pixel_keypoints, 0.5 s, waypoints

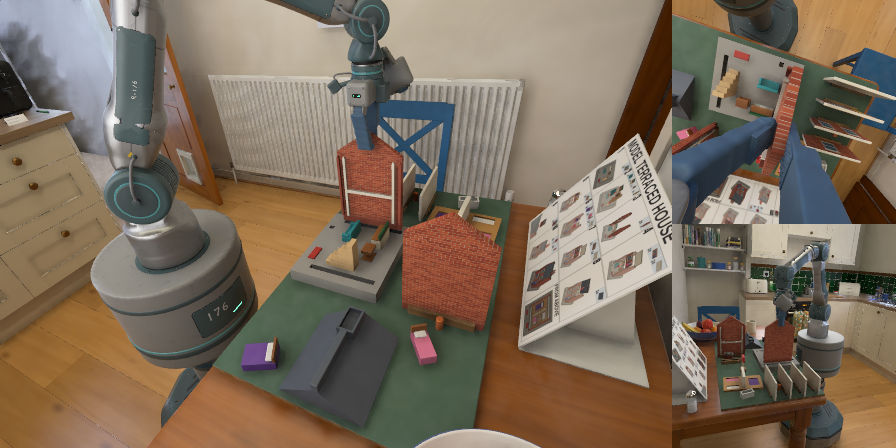R 77 -182 803, 8 82 57, 43 -54 72, 11. Base. Camera 1341, -9 -81 -57

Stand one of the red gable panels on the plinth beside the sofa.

R531301503530385506534379500
